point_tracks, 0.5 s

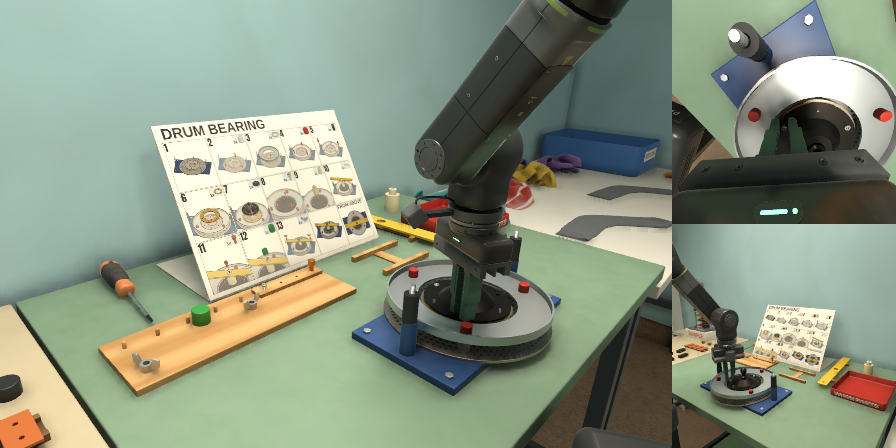R 179 118 670, -2 94 34, -34 -33 88, 12. Base. Camera 1239, 2 -94 -34
0: (472.2, 226.9, 0.629)
1: (468.8, 312.3, 0.655)
2: (455.6, 301.3, 0.684)
base: (0.000, 0.000, 0.000)

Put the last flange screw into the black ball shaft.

0: (413.6, 185.5, 0.639)
1: (418.7, 270.4, 0.668)
2: (395.8, 262.6, 0.691)
